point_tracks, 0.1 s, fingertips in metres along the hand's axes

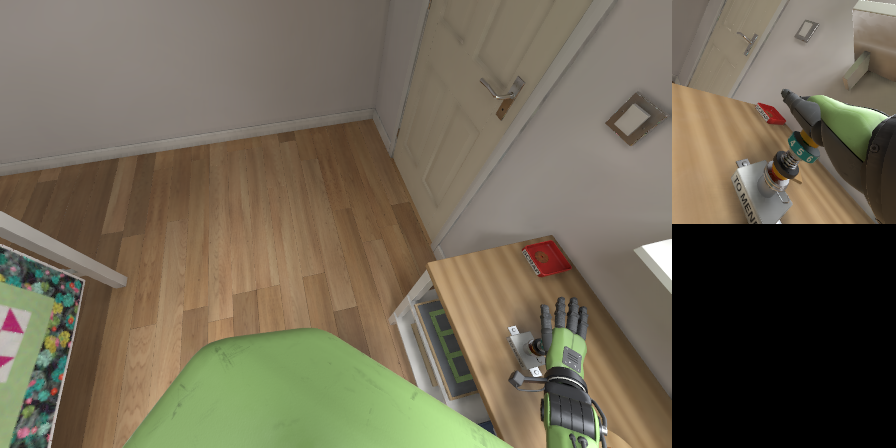R 505 270 670, 27 12 96, 50 -86 -4, 28, tips 56 104 75, 26 140 101, 5 153 102, -18 145 98. Base. Camera 789, 0 -51 -86
0: (567.5, 348.8, 0.555)
1: (535.8, 341.4, 0.670)
2: (546.2, 324.7, 0.669)
3 thumb: (0.056, 0.104, 0.075)
4 index: (0.026, 0.140, 0.101)
5 middle: (0.005, 0.153, 0.102)
6 ring: (-0.018, 0.145, 0.098)
base: (0.000, 0.000, 0.000)

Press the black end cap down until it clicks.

0: (566.8, 349.5, 0.557)
1: (535.1, 342.1, 0.673)
2: (545.5, 325.3, 0.671)
4 index: (0.027, 0.143, 0.097)
5 middle: (0.005, 0.154, 0.102)
